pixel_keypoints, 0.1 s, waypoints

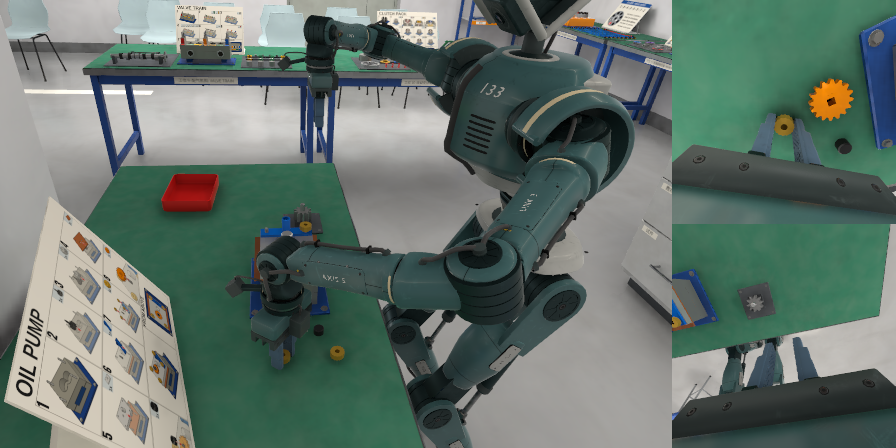R -44 -262 1147, -4 85 52, -14 -52 84, 26. L -94 233 808, -5 85 53, 49 -44 75, 24. Base. Camera 638, 4 -85 -52

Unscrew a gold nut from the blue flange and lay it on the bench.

R483270500483348500481339500 L446618500456678507437712492 B500500500
